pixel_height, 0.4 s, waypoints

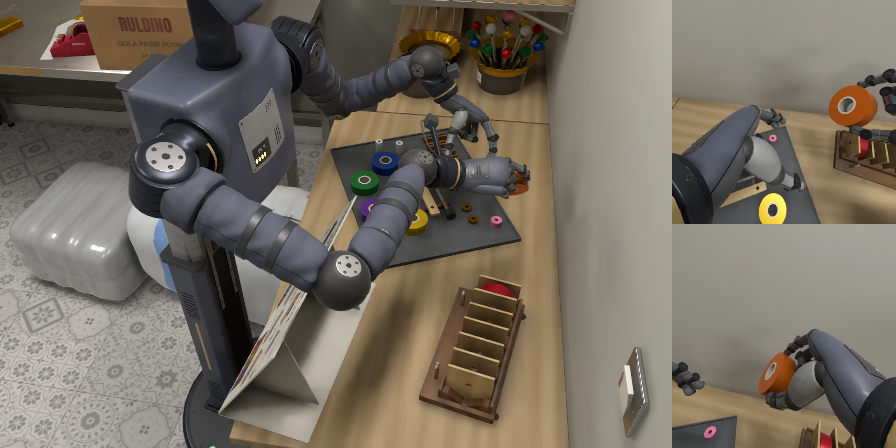R 307 883 1026, 51 75 42, 86 -43 -28, 45, tips 15 5 124, 15 86 125, 6 44 64, -9 41 57, -22 41 52. L 256 918 1160, -5 80 -60, -96 -21 -20, 92, tips 15 7 124, 24 -100 125, 7 -100 125, -10 -41 62, -22 -39 58. Base. Camera 1170, -3 69 72, 100 4 0

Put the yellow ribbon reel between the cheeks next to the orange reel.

R501227243471518523485t501517500i501485499m500501499r499501499l500501499 L434180161542523489501t500500500i500500500m500499500r500500503l500500501
